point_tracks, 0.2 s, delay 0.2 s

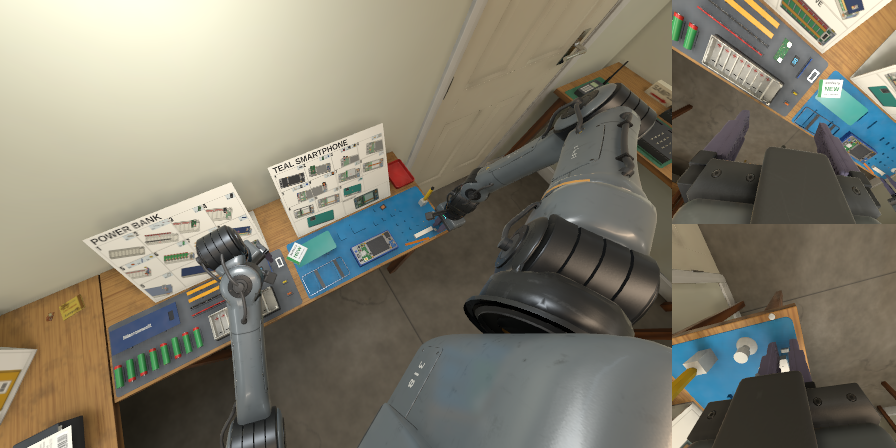R 398 10 956, 0 40 92, 39 84 -37, 17. L -219 130 665, 0 41 91, 62 -72 32, 94. Base. Head -52 66. Camera 901, 0 -41 -91
0: (451.6, 211.6, 0.846)
1: (435.7, 221.4, 0.963)
2: (440.9, 229.6, 0.949)
10: (237.1, 259.4, 0.555)
11: (268.2, 255.4, 0.683)
12: (237.5, 288.6, 0.646)
base: (0.000, 0.000, 0.000)
head: (-0.906, 1.152)

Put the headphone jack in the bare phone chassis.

0: (450.4, 212.9, 0.856)
1: (434.7, 222.5, 0.973)
2: (439.9, 230.6, 0.959)
10: (237.1, 259.5, 0.555)
11: (268.2, 255.5, 0.683)
12: (237.5, 288.7, 0.646)
